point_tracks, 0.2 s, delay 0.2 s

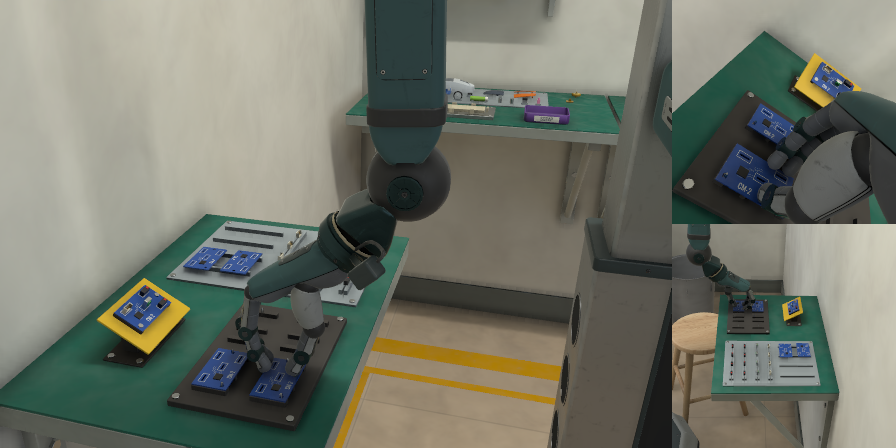R -58 143 662, -6 95 30, -94 -16 32, 17, tips 16 33 123, 21 62 124, 4 68 125. Base. Camera 427, 0 -91 -41
0: (283.5, 251.9, 0.626)
1: (296.0, 364.1, 0.656)
2: (263.6, 356.1, 0.668)
3: (0.016, 0.033, 0.123)
4: (0.021, 0.062, 0.124)
5: (0.004, 0.068, 0.125)
base: (0.000, 0.000, 0.000)

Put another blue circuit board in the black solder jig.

0: (284.0, 253.6, 0.626)
1: (306.4, 368.0, 0.653)
2: (255.5, 355.5, 0.672)
3: (0.015, 0.018, 0.124)
4: (0.021, 0.073, 0.126)
5: (0.004, 0.072, 0.126)
